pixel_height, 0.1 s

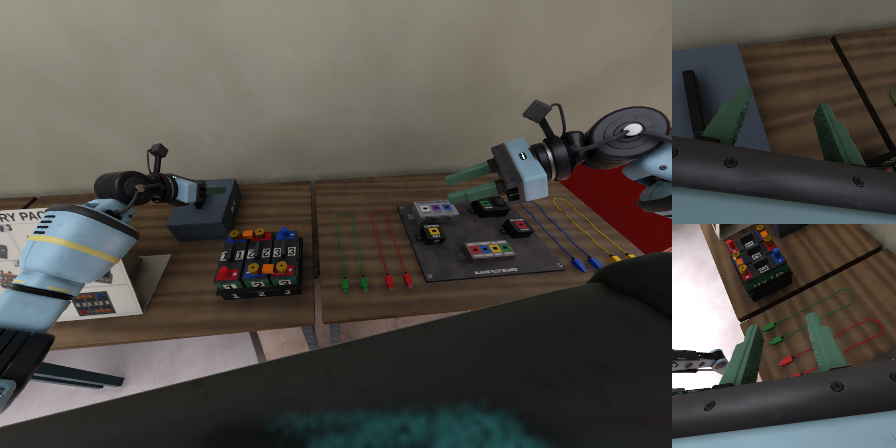R 227 279 334, -80 57 19, 22 -1 98, 44. L -362 417 508, 31 59 75, 93 -1 -38, 64. Base. Camera 615, 0 75 66, 100 0 0

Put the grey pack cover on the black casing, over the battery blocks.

R453187336 L201183193500481501500 B500500500
